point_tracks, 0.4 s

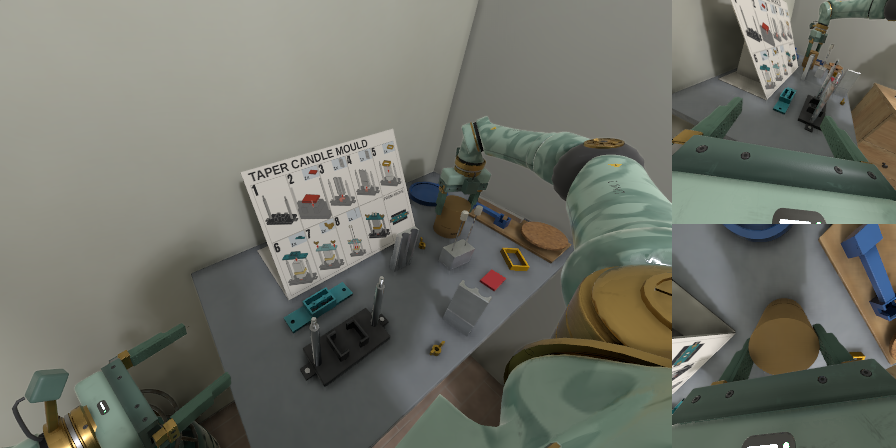R 334 -43 759, 0 77 64, 99 -7 8, 78. L -203 195 394, 60 -33 73, 79 38 -48, 110. Base. Head -39 40. Camera 535, 0 -76 -65
0: (466.0, 169.8, 0.682)
1: (436.2, 208.9, 0.755)
2: (469.5, 206.7, 0.763)
10: (94.0, 427.4, 0.307)
11: (222.5, 385.3, 0.363)
12: (174.6, 330.1, 0.425)
base: (0.000, 0.000, 0.000)
head: (-0.680, 0.701)

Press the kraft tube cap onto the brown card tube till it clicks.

0: (465.2, 172.3, 0.686)
1: (436.2, 211.0, 0.759)
2: (468.3, 208.7, 0.766)
10: (94.2, 427.2, 0.307)
11: (222.6, 385.2, 0.363)
12: (174.7, 330.0, 0.426)
